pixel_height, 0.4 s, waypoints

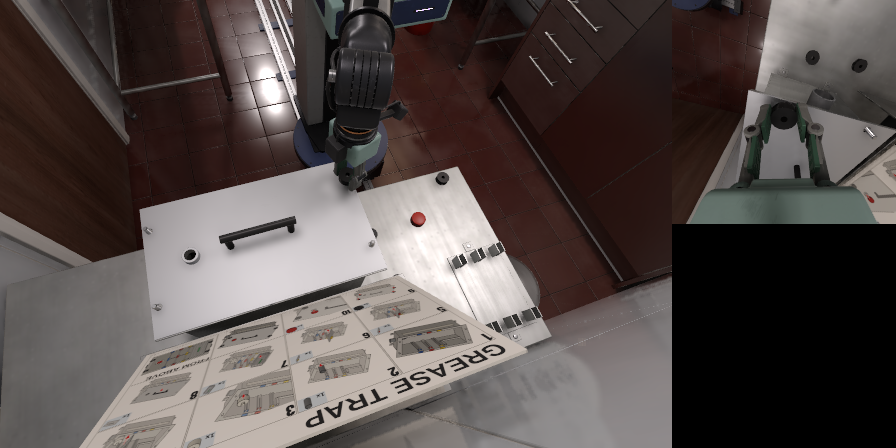R 56 554 359, 0 100 0, 62 0 -79, 32. Camera 767, 5 91 42, 100 -6 0

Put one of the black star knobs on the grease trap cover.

R347175211500590500468
